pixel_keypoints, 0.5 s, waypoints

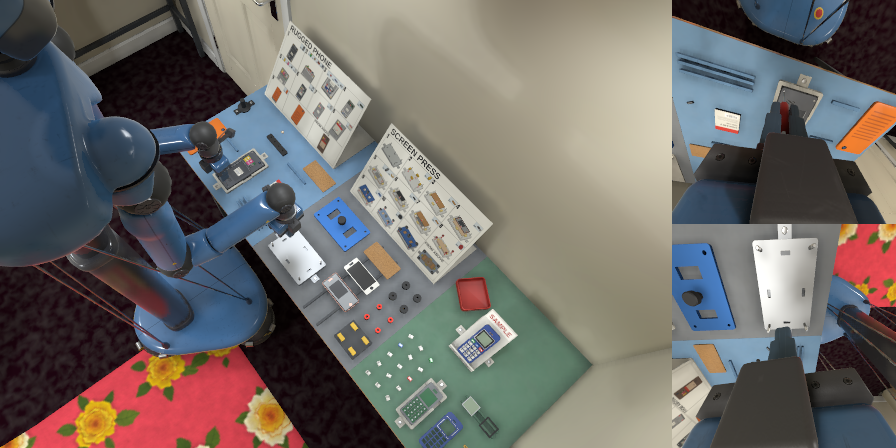R -141 23 1377, 0 41 91, -68 67 -30, 0. L -371 -161 1498, 1 40 92, -71 -65 29, 13. Base. Camera 1407, 0 -40 -92

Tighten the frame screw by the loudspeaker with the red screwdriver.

R448485500456506501449515499 L377396499383425497389427502 B500500500
